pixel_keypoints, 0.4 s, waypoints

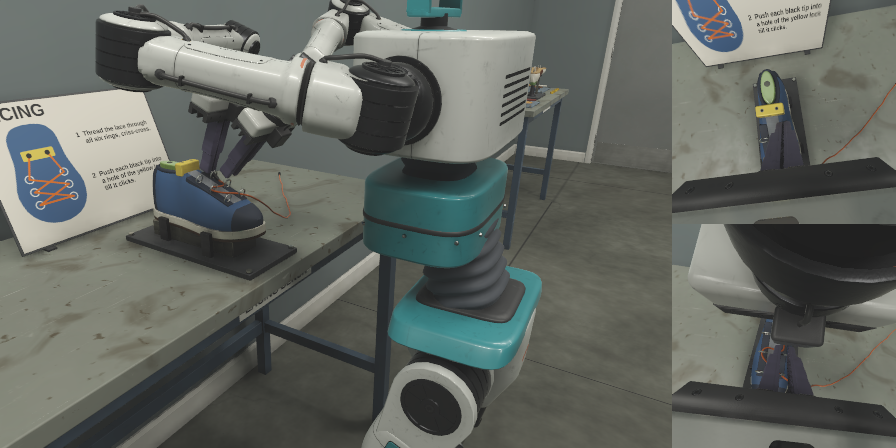R -208 -110 1018, -60 54 59, 52 -30 80, 12. L -260 -121 1047, -34 78 52, 52 -31 80, 2. Base. Camera 1301, 1 -93 -37

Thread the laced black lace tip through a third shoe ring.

R431363495390419493404413499 L391335492374404496369406500 B500500500
